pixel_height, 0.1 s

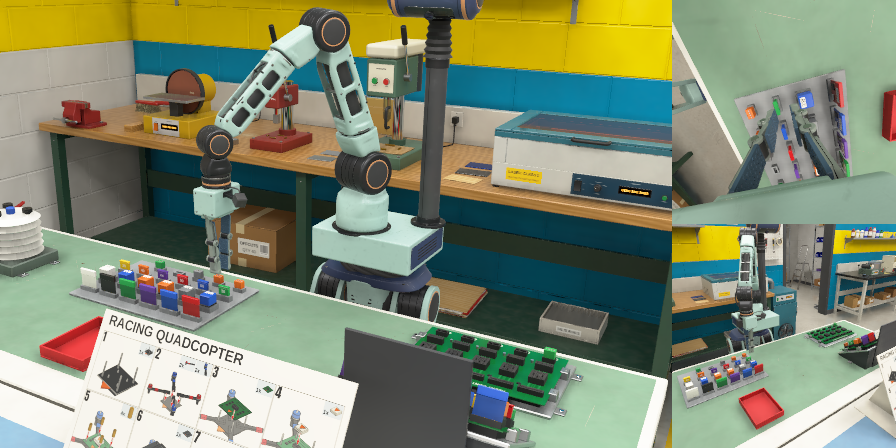R -255 633 1598, 1 100 0, -48 0 -88, 23. Base. Camera 744, 1 32 95, 100 -2 0

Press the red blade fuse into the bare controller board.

R202256110500500501500 B500500500
